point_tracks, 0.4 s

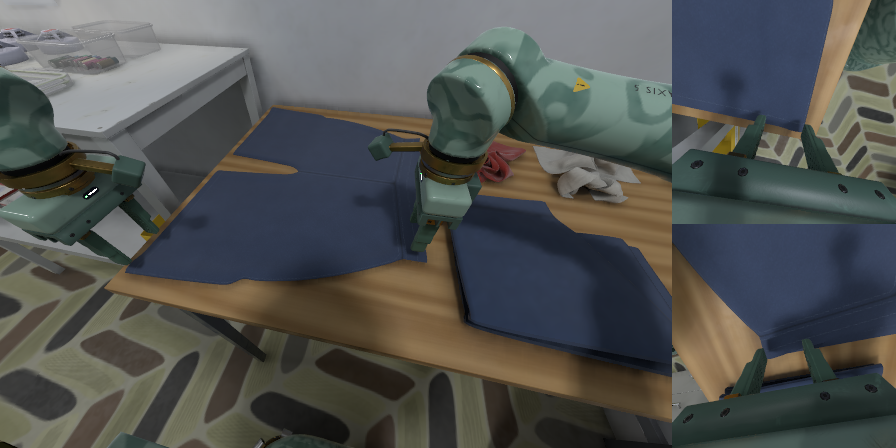R 136 10 370, 0 65 76, 18 -75 63, 50. L -315 27 351, 0 64 77, -20 75 -63, 50. Base. Head 12 50. Camera 1115, 0 -64 -77
0: (443.8, 169.0, 0.279)
1: (418.3, 246.4, 0.348)
2: (416.2, 213.9, 0.392)
10: (62.6, 180.3, 0.259)
11: (115.8, 259.5, 0.329)
12: (149.9, 223.7, 0.373)
base: (0.000, 0.000, 0.000)
head: (0.208, 0.871)

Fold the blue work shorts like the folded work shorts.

0: (436.3, 187.3, 0.300)
1: (413.6, 256.8, 0.369)
2: (412.1, 224.9, 0.413)
10: (82.6, 198.4, 0.281)
11: (128.8, 268.9, 0.351)
12: (159.4, 234.0, 0.395)
head: (0.206, 0.871)
